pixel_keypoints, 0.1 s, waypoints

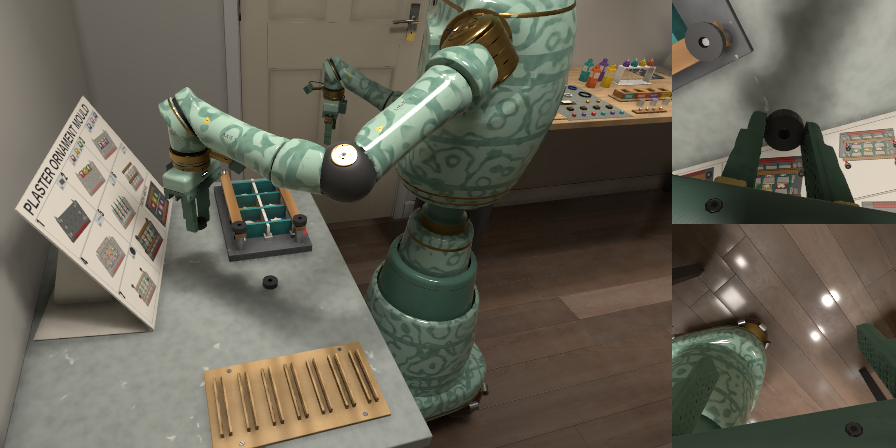R -19 -299 1614, -8 81 58, 13 -56 82, 110. L -261 -8 930, -7 81 57, -34 52 -78, 29. Base. Camera 679, 8 -81 -58

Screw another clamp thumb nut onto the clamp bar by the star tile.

R496311500490376500496351500 L360395531364482541367473517 B500500500
